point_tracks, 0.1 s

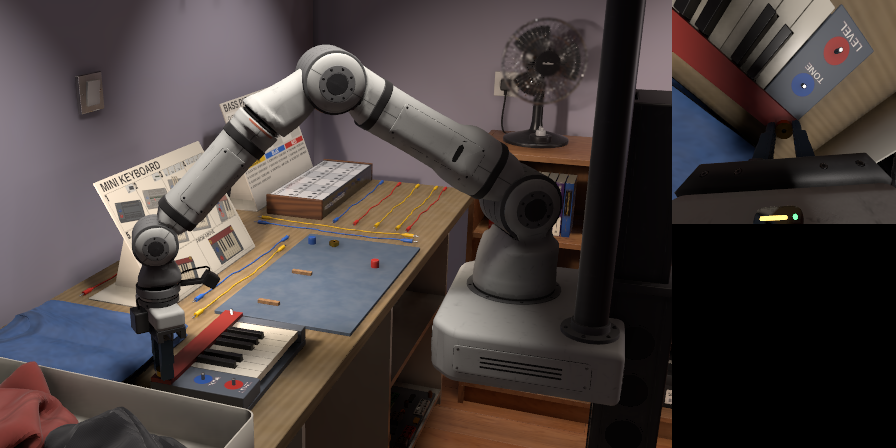R -285 238 1357, -1 95 32, 50 28 -82, 23. Base. Camera 718, 0 -95 -32
0: (158.2, 300.2, 1.319)
1: (158.6, 361.3, 1.375)
2: (167.1, 372.3, 1.340)
base: (0.000, 0.000, 0.000)

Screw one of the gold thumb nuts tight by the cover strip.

0: (158.0, 299.4, 1.320)
1: (163.9, 363.3, 1.367)
2: (161.3, 369.2, 1.347)
